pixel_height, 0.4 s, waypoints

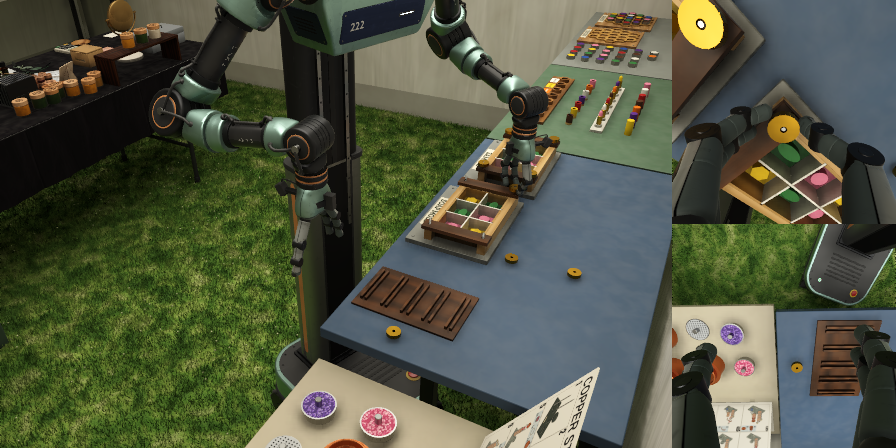R -63 689 970, 0 100 0, 48 0 88, 126, tips 0 -75 146, 12 74 147, -12 74 147. L 449 809 1393, 0 100 0, 23 0 -97, 32, tips 0 22 146, 12 -19 146, -12 -35 148. Base. Camera 881, -2 55 84, 100 4 0

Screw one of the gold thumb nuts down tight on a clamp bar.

R315247192m500500500 L514186072500571501468t500469484i500521491m500532490 B500499500
